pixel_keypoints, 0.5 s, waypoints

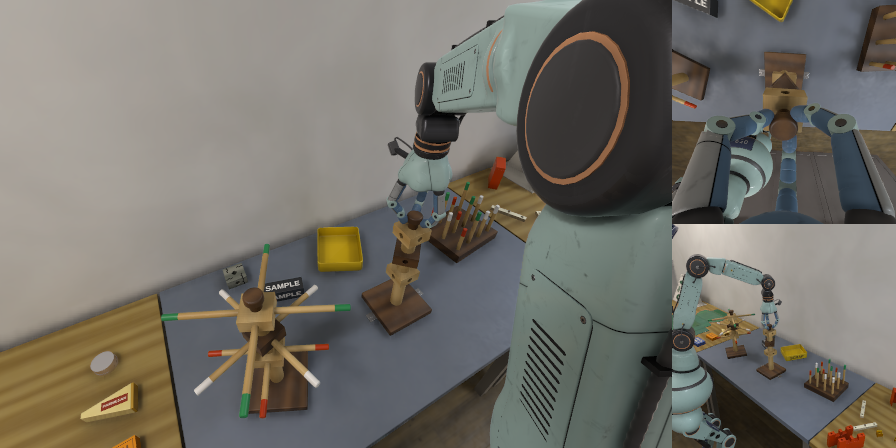R 160 -13 636, 0 74 67, 100 -3 3, 25, tips 0 -21 146, 20 6 146, -13 16 145. Base. Head -29 42. Camera 730, 0 -74 -67

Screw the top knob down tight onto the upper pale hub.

R589411500570485508585490493t500521490i467498484m517470482 B500500500 E501500
